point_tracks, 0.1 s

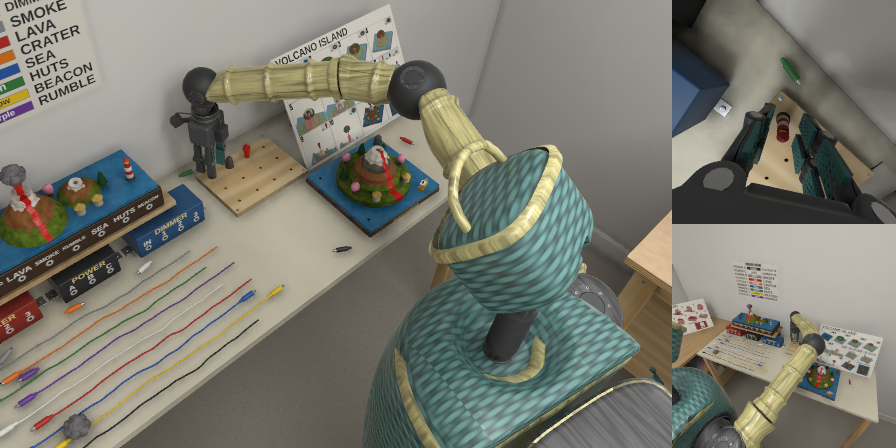R -311 -153 1607, -7 65 76, 36 -69 62, 34. Base. Camera 1204, 6 -65 -76
0: (205.6, 124.3, 1.516)
1: (204.3, 168.3, 1.590)
2: (214.9, 154.4, 1.624)
base: (0.000, 0.000, 0.000)

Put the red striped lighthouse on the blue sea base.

0: (205.9, 127.0, 1.521)
1: (204.7, 170.7, 1.595)
2: (215.2, 156.8, 1.629)
